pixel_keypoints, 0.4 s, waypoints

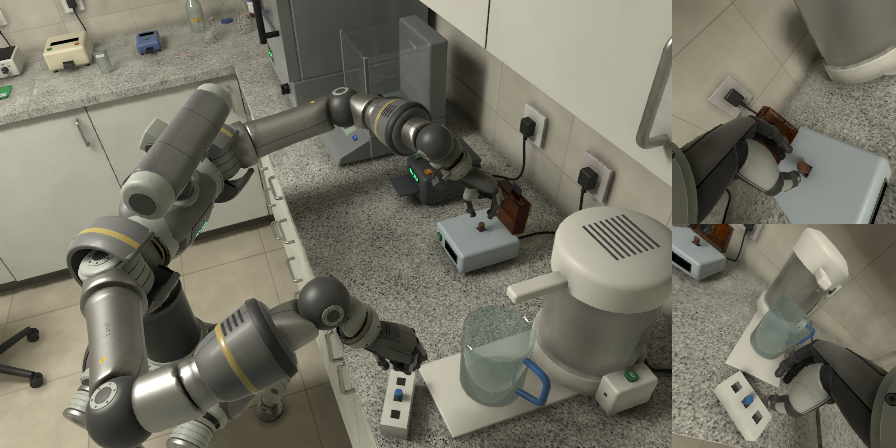R 97 222 862, 10 75 66, 99 -10 -3, 23, tips 12 22 105, 20 57 105, 5 58 105, -8 34 56, -18 33 50. L 316 -24 1169, 14 76 64, -98 2 19, 23, tips 13 -22 104, 20 -57 105, 5 -57 105, -8 -33 55, -18 -33 49. Camera 1782, -10 -75 -65

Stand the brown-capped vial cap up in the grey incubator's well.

R558634500545707500575703500t500500500i500500500m500500500r500500500l500500500 L635388461619460466643460465t500500500i500500500m500500500r500500501l500500501
